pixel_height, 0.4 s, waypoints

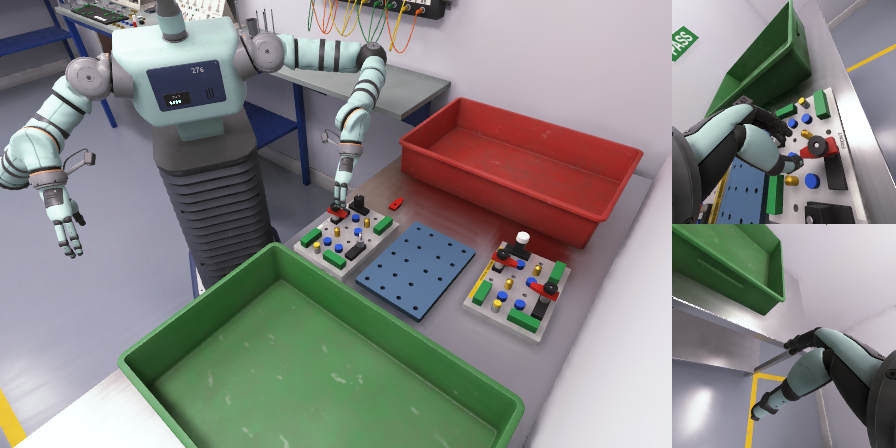R -568 590 630, 0 100 0, 33 0 -94, 81, tips 13 -10 103, 18 89 104, 3 90 105. L 0 676 847, 0 100 0, 18 0 98, 30, tips 13 -19 104, 20 -61 106, 5 -61 106. Base. Camera 783, -2 67 74, 100 3 0

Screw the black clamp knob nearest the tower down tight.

R078236192500500501500t500500500 L344203092499534501501t500500500i501499500m500500500 B500499500
